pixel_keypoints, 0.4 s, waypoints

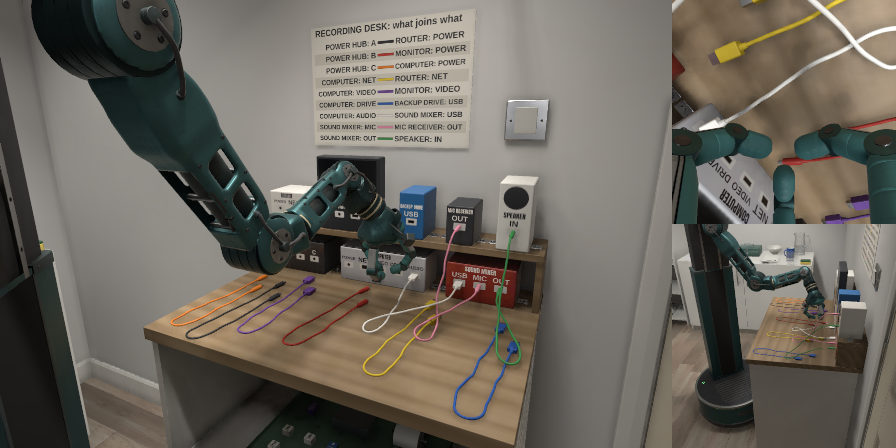R 108 113 962, 13 90 41, -99 13 1, 22, tips 0 -20 136, 16 9 135, -17 10 135. Base. Camera 430, -2 -97 -26

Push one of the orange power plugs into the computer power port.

R501497535514568527498570527t500502500i497498500m502498500 B500500500
